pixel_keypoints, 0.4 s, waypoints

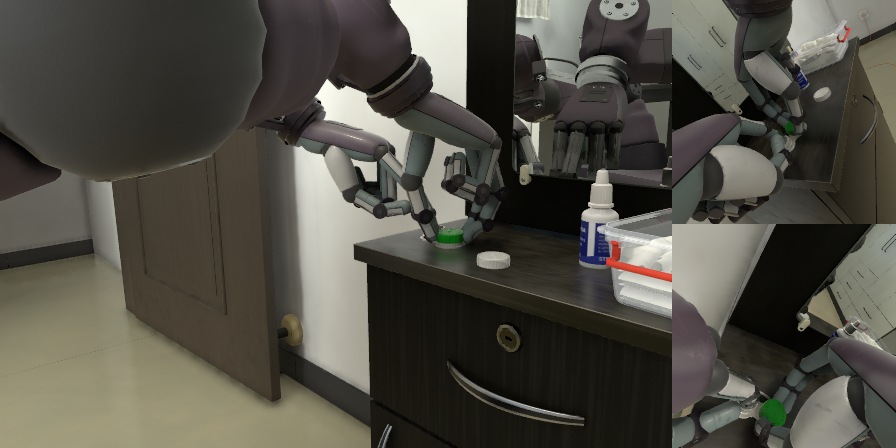R 118 7 646, 6 97 25, 95 -13 28, 19, tips 26 30 138, 19 65 141, 8 61 140, -9 36 58, -24 35 52. L 45 15 714, 25 96 10, -93 21 30, 0, tips 34 -88 106, 29 -112 142, 5 -31 67, -9 -29 61, -21 -31 56. Camera 789, -4 -98 -21

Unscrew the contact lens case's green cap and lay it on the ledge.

R602340509592513511611508507t497548474i500468486m497473486r500500500l500500500 L518381490532536493548532493t500501500i504471486m500500500r500500500l500500500
